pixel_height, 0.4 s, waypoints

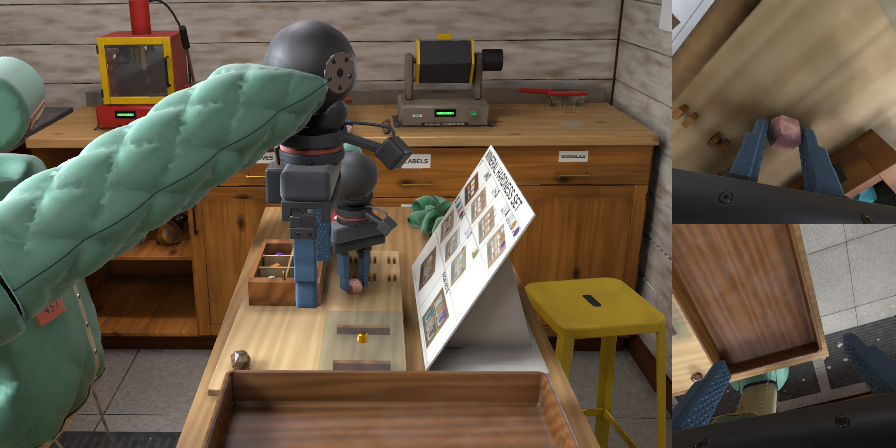R -26 313 734, 0 100 0, -10 0 -100, 110. L 27 593 1339, 0 100 0, -85 0 -52, 31. Camera 628, 0 34 94, 100 1 0

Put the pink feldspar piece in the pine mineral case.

R314270315500500500500 L353263069500500500469
